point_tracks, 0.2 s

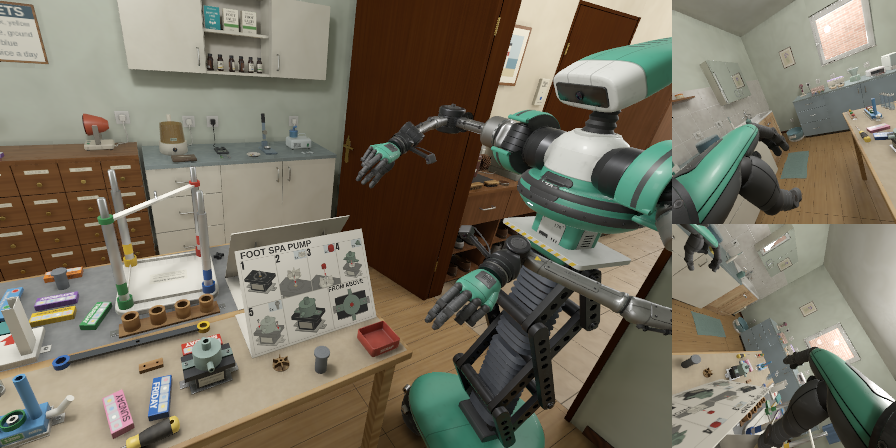R 93 -124 995, -62 76 19, -33 -2 -94, 96, tips 15 -12 123, 24 106 124, 6 107 125, -10 40 66, -21 39 59. L 203 188 676, -62 76 20, 45 13 88, 56, tips 15 -11 124, 24 -82 125, 6 -82 125, -10 -41 66, -21 -39 60. Base. Camera 772, 8 -89 -44
0: (393.1, 147.8, 0.972)
1: (371.1, 183.5, 1.050)
2: (361.6, 177.9, 0.940)
3: (0.015, -0.012, 0.123)
4: (0.024, 0.106, 0.124)
5: (0.006, 0.107, 0.125)
6: (-0.010, 0.040, 0.066)
7: (-0.021, 0.039, 0.059)
10: (479.2, 273.1, 0.652)
11: (440.4, 315.3, 0.709)
12: (433.4, 319.5, 0.642)
13: (0.015, -0.011, 0.124)
14: (0.024, -0.082, 0.125)
15: (0.006, -0.082, 0.125)
16: (-0.010, -0.041, 0.066)
17: (-0.021, -0.039, 0.060)
base: (0.000, 0.000, 0.000)

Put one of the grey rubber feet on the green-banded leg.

0: (393.1, 148.0, 0.970)
1: (371.0, 183.6, 1.049)
2: (361.5, 178.1, 0.939)
3: (0.016, -0.012, 0.123)
7: (-0.022, 0.039, 0.059)
10: (479.3, 273.9, 0.651)
11: (440.4, 316.0, 0.709)
12: (433.4, 320.4, 0.641)
base: (0.015, 0.042, -0.086)
